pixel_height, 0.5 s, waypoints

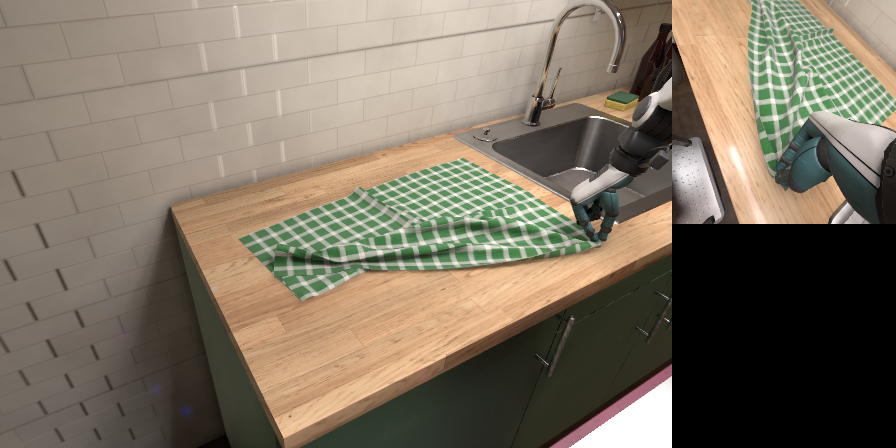R 502 532 719, 26 93 -27, -84 36 41, 0, tips 12 39 124, 17 51 125, 7 45 63, -10 43 56. Camera 555, 0 57 82, 100 0 0

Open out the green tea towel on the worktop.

R596234022500500500507t503492501i498512500m500499512r500497510
